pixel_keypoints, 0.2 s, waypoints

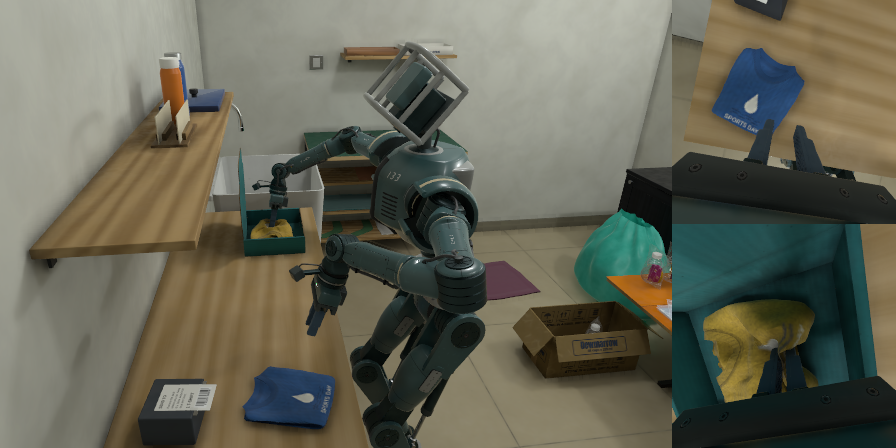R -247 1 1982, -19 97 17, -13 -20 97, 7. L -56 234 1185, -34 87 35, -13 -41 90, 28. Base. Camera 866, 0 -91 -42

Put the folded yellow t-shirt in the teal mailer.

R441455500436501502435498502 L492585500 B500500500
